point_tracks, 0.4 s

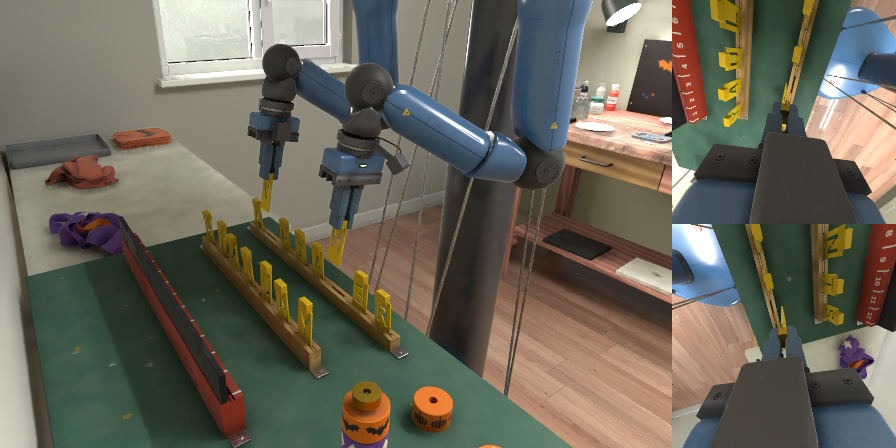R -143 -108 1026, -15 94 31, -82 5 -58, 11. L 9 -7 829, -18 90 39, 81 -8 58, 11. Base. Camera 515, 1 -91 -42
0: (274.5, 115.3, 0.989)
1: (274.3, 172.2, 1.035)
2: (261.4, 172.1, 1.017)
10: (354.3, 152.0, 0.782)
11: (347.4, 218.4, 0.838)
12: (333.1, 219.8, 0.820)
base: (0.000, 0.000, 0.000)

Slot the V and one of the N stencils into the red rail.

0: (250.0, 105.1, 0.918)
1: (244.7, 167.2, 0.953)
2: (235.3, 166.3, 0.941)
10: (324.2, 134.9, 0.728)
11: (309.4, 207.5, 0.775)
12: (298.7, 207.1, 0.763)
